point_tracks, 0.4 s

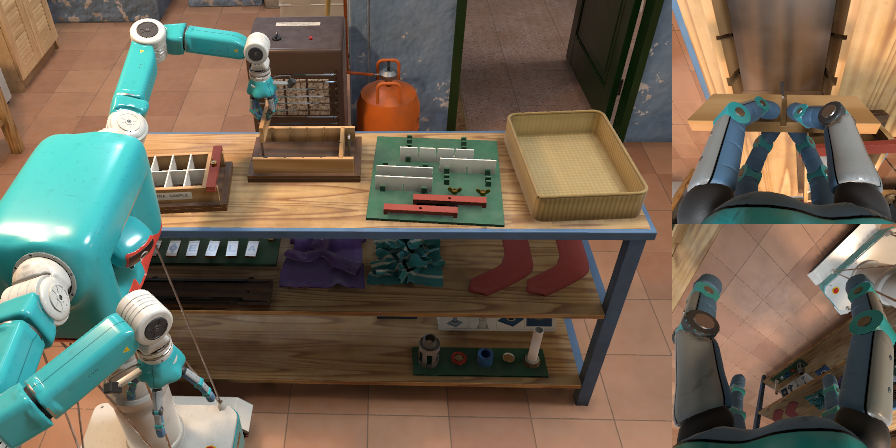R -299 310 1229, 4 76 65, 5 -65 75, 126, tips 0 -73 123, 72 0 123, 0 72 123, -72 0 123. L -211 -322 2014, 3 76 65, 67 47 -57, 13, tips 0 13 122, 14 0 122, 0 -13 123, -14 0 122. Base. Camera 1240, -4 -76 -65
0: (155.6, 352.8, 1.151)
1: (159.6, 430.5, 1.174)
2: (178.6, 362.1, 1.284)
3: (0.000, -0.073, 0.123)
4: (0.072, 0.000, 0.123)
5: (0.000, 0.072, 0.123)
6: (-0.072, 0.000, 0.123)
10: (259.7, 77.8, 1.935)
11: (267.3, 116.2, 2.004)
12: (260.5, 112.0, 2.023)
13: (0.000, 0.013, 0.122)
14: (0.014, 0.000, 0.122)
15: (0.000, -0.013, 0.123)
16: (-0.014, 0.000, 0.122)
base: (0.000, 0.000, 0.000)

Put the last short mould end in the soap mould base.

0: (156.0, 352.9, 1.151)
1: (159.9, 430.6, 1.174)
2: (178.9, 362.2, 1.284)
10: (260.9, 80.8, 1.941)
11: (266.8, 118.0, 2.015)
12: (262.5, 115.3, 2.026)
13: (0.000, -0.011, 0.106)
14: (-0.018, 0.000, 0.097)
15: (0.000, 0.021, 0.095)
16: (0.020, 0.000, 0.095)
